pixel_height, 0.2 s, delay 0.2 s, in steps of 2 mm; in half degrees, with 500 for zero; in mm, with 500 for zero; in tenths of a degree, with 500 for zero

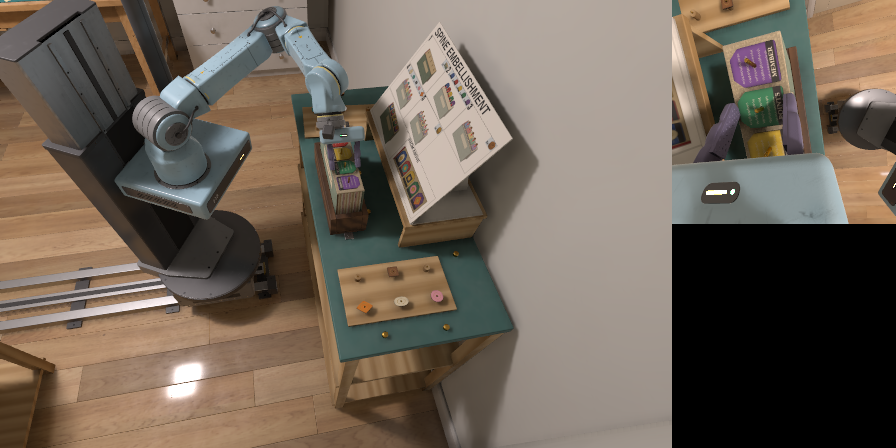R 22 694 639, 12 76 -63, -98 0 -18, 53. Base. Camera 1670, 3 83 55, 100 -4 0

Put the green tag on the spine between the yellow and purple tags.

R334164488500500500515 B500500500
